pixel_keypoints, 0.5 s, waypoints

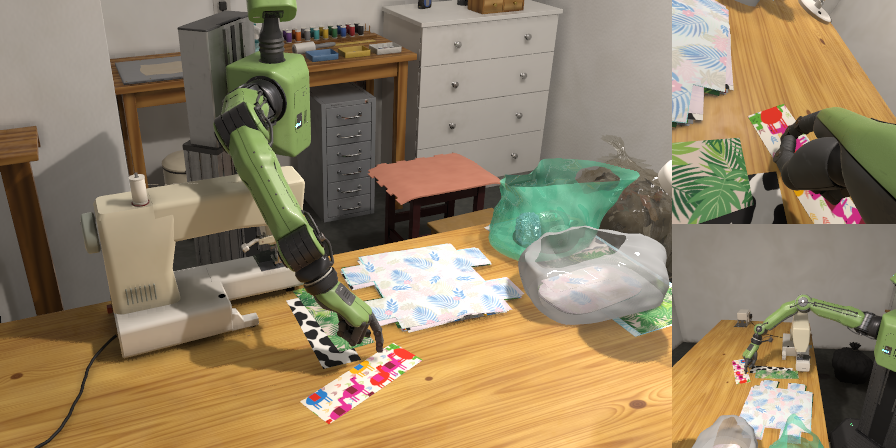R 23 232 1360, -9 88 48, 95 22 -23, 0, tips 33 78 95, 29 107 122, 5 40 64, -10 38 58. Camera 1649, -1 -89 -46

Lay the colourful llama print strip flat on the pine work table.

R547565473541642478551647475t500500500i499503499m500500500r500500500
